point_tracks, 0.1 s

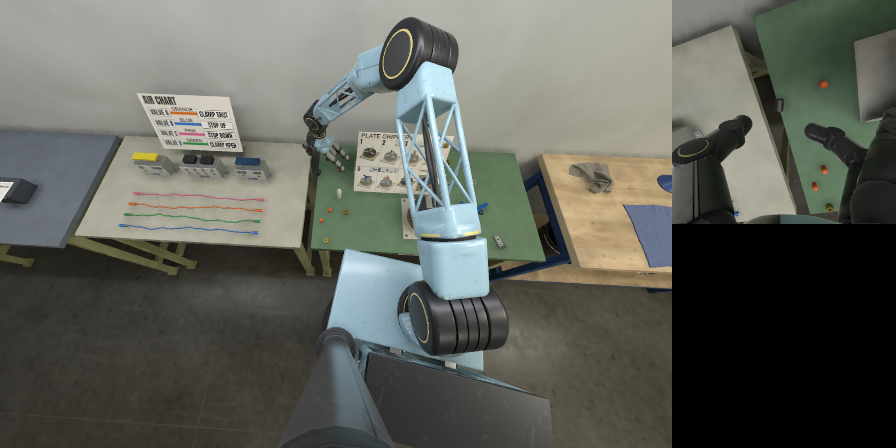R -73 -326 1130, -2 26 97, 93 36 -8, 70, tips 0 -56 176, 30 125 157, 0 37 166, -30 125 157. Camera 1071, 0 -38 -92
0: (318.8, 140.5, 1.014)
1: (311.4, 152.2, 1.134)
2: (328.6, 158.5, 1.127)
3: (0.000, -0.056, 0.176)
4: (0.030, 0.125, 0.157)
5: (0.000, 0.037, 0.166)
6: (-0.030, 0.125, 0.157)

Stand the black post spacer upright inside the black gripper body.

0: (318.6, 141.5, 1.038)
1: (312.5, 155.2, 1.154)
2: (326.2, 160.7, 1.146)
3: (0.000, -0.047, 0.173)
5: (0.000, 0.029, 0.160)
6: (-0.030, 0.124, 0.157)
